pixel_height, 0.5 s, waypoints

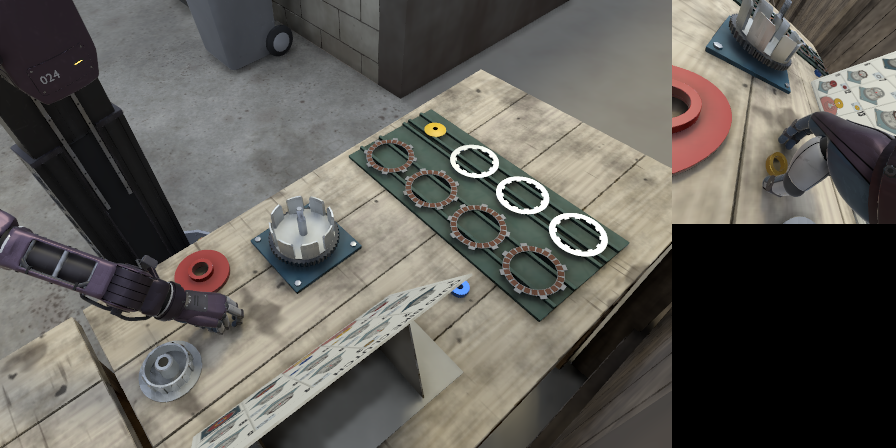R -264 780 399, 0 100 0, 99 0 16, 46, tips 13 10 104, 20 69 105, 5 68 105, -8 34 56, -18 33 50. Base. Camera 792, -4 78 62, 100 5 0

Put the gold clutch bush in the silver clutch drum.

R217320014500500500486t500508500i500492500m500492500r500500500l500500499
